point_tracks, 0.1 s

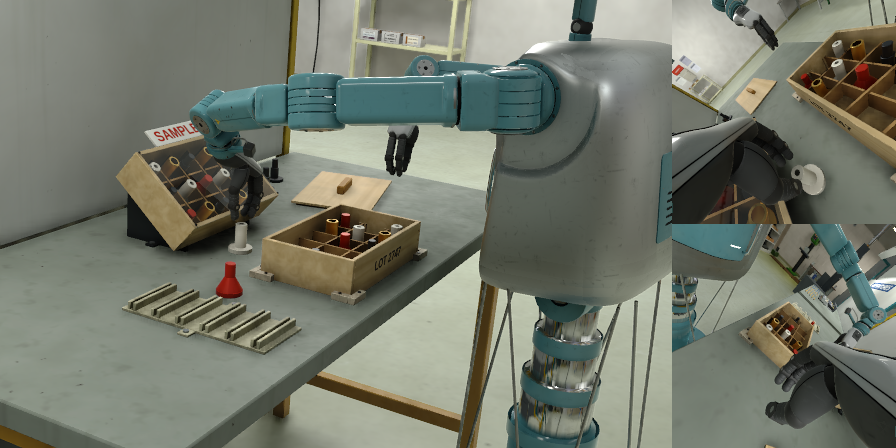R 141 -123 2061, -8 95 30, -46 24 -85, 26, tips 15 26 124, 23 67 125, 6 67 125. L -184 -24 1833, -12 97 23, -46 15 -87, 28, tips 15 -25 125, 23 -69 125, 7 -69 125. Base. Camera 628, 8 -95 -30
0: (404.6, 113.2, 2.024)
1: (403.2, 165.1, 2.080)
2: (394.9, 168.9, 2.041)
3: (0.015, 0.026, 0.124)
4: (0.023, 0.067, 0.125)
5: (0.006, 0.067, 0.125)
10: (247.0, 150.1, 1.805)
11: (234.1, 212.2, 1.812)
12: (247.6, 208.8, 1.854)
13: (0.015, -0.025, 0.125)
14: (0.023, -0.069, 0.125)
15: (0.007, -0.069, 0.125)
base: (0.000, 0.000, 0.000)

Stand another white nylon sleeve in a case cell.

0: (404.5, 113.2, 2.024)
1: (403.2, 165.1, 2.080)
2: (394.8, 169.0, 2.041)
4: (0.024, 0.067, 0.125)
5: (0.006, 0.066, 0.125)
10: (246.7, 154.9, 1.808)
11: (233.9, 217.0, 1.814)
12: (247.3, 213.4, 1.857)
